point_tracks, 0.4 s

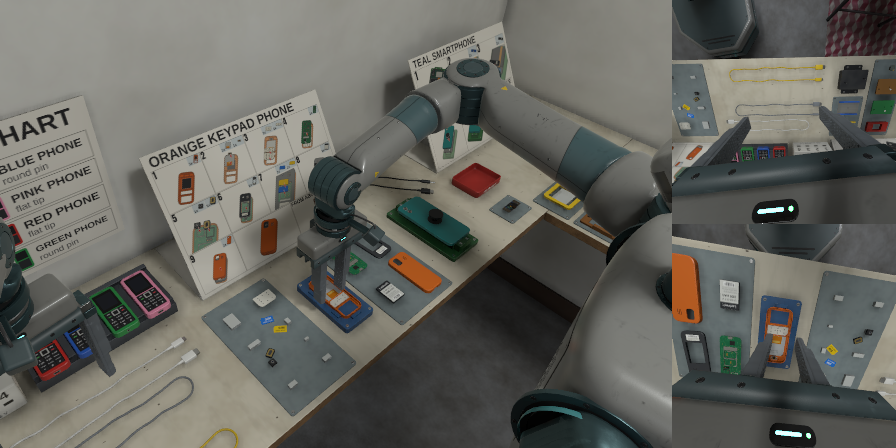R -12 126 1004, -5 74 67, -72 44 -54, 42. L -339 215 619, -4 74 67, -63 50 -59, 128. Base. Camera 1616, 4 -74 -67
0: (331.2, 243.8, 0.924)
1: (340.2, 280.0, 1.021)
2: (316.8, 296.2, 0.988)
10: (15.3, 343.7, 0.539)
11: (-10.8, 449.0, 0.575)
12: (107.5, 361.3, 0.663)
base: (0.000, 0.000, 0.000)

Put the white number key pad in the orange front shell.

0: (277.8, 240.1, 0.920)
1: (293.4, 275.8, 1.019)
2: (265.0, 294.0, 0.981)
10: (14.8, 343.9, 0.539)
11: (-11.2, 449.2, 0.576)
12: (107.2, 361.5, 0.664)
